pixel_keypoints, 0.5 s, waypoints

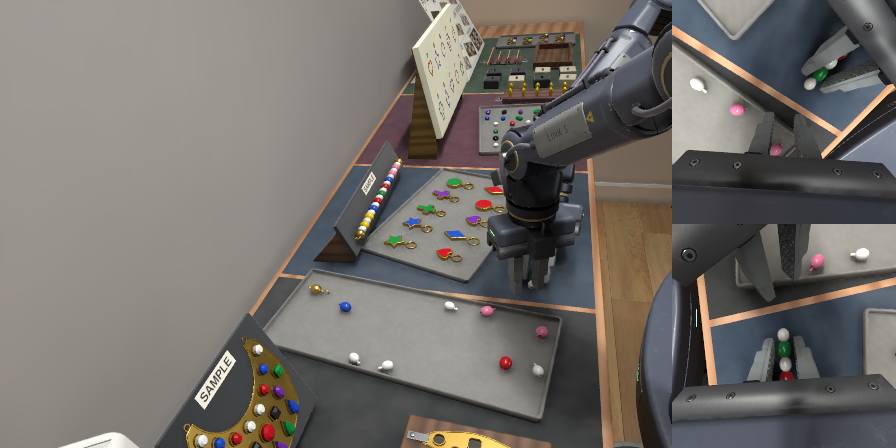R 328 82 883, -15 99 3, -87 -15 46, 23. L 291 90 817, 14 83 53, 98 -20 5, 23. Base. Camera 1440, -14 -84 -53

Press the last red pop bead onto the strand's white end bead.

R708466500710577500683569500 L687511464688598483677624451
